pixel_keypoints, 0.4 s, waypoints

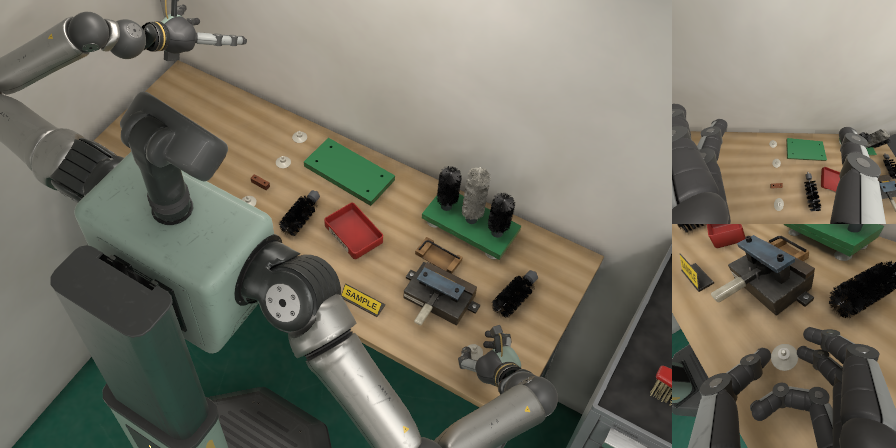R 309 271 1836, -22 -22 95, 95 -26 16, 29, tips 0 -25 145, 23 31 146, 0 23 147, -23 -22 97. L -261 -419 1839, 66 -23 72, 74 40 -54, 126, tips 0 76 145, 23 -102 129, 0 -74 147, -23 -102 129. Base. Camera 1696, -3 -58 -81

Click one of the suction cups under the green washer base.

R661717512629690511647683511t500500500i500500500m500500499r500500501 L336217500402225500358198500t500500500i500499500r500499500
